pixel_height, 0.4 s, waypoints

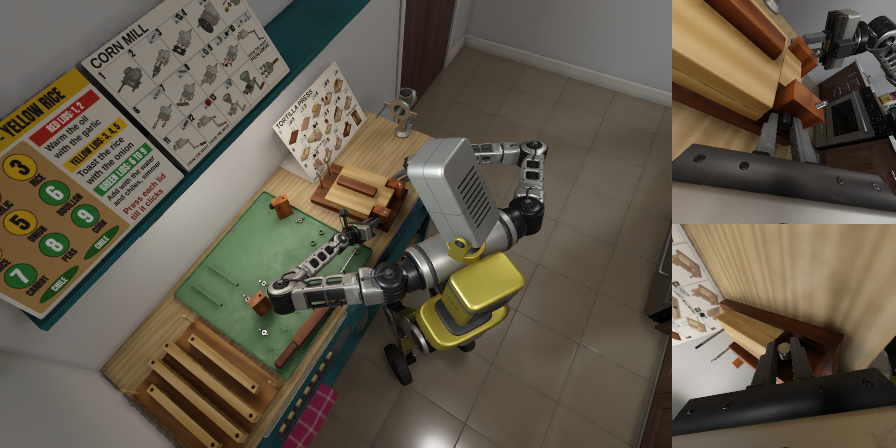R 127 1214 877, -74 67 2, 63 71 -33, 19. L 30 1218 699, 62 44 65, 77 -50 -40, 19. Base. Camera 1279, -8 87 49, 100 9 0

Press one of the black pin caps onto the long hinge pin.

R396179065498497501481 L373221061501500500481 B500500500
